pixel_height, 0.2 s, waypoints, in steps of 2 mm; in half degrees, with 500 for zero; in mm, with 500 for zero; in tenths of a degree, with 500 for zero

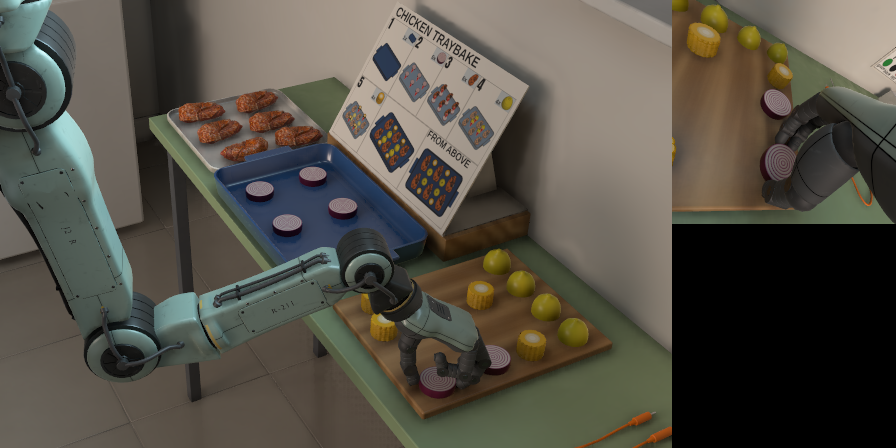R 179 1015 1095, 0 100 0, 100 0 7, 51, tips 19 19 148, 31 88 150, 8 91 150, -13 49 80. Base. Camera 1900, 1 56 83, 100 -2 0

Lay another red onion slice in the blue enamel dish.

R438373442500500500483t501513498i499496499m500494498r500500496
